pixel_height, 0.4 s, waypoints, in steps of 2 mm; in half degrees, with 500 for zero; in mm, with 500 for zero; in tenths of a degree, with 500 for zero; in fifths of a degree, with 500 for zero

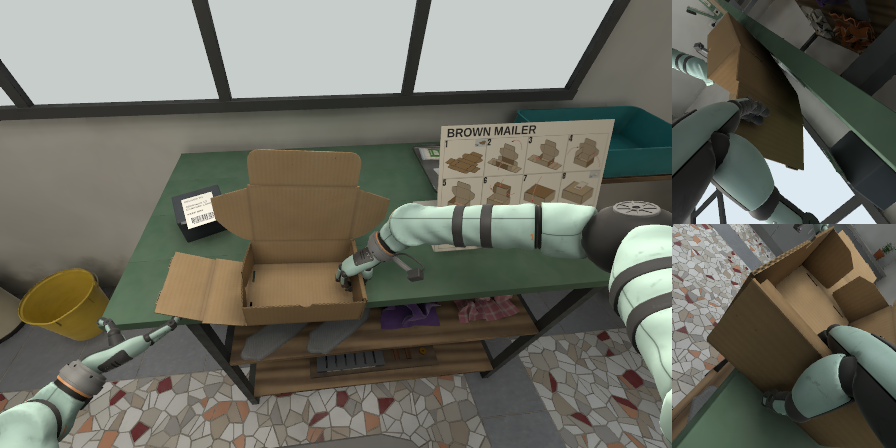R 45 558 344, -1 100 0, -99 -1 -11, 6, tips 13 29 104, 17 47 104, 3 48 104. L -363 513 263, -18 1 98, -98 0 -18, 81, tips 13 31 89, 18 -110 90, 4 -111 91. Base. Head -6 41. Camera 1413, 1 72 69, 100 -1 0

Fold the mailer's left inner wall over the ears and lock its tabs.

R353287423500500499494t500504499i500500500m500501500 L155289471493501498500t500500500i500499499m498500499 B500500500
